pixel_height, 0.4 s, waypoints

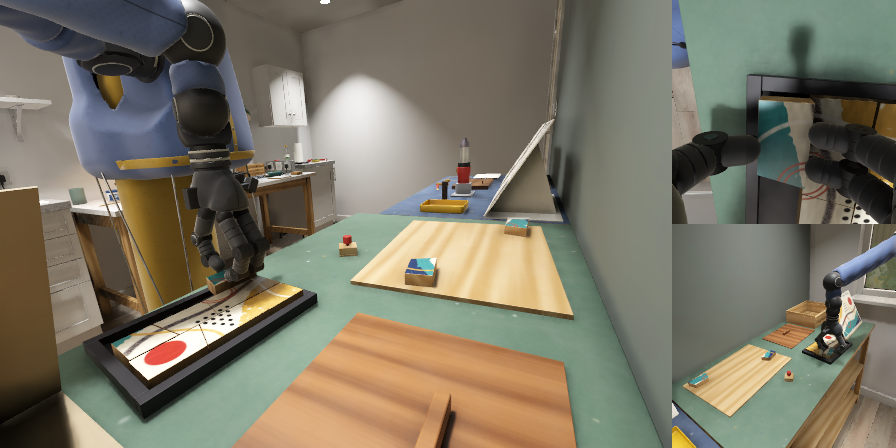R -197 198 488, 0 100 0, 80 1 -60, 36, tips 0 -30 159, 15 28 160, -15 29 160. Camera 242, -2 25 97, 100 7 0

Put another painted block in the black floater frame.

R231277034500500500485t500507497i500495498m500496499
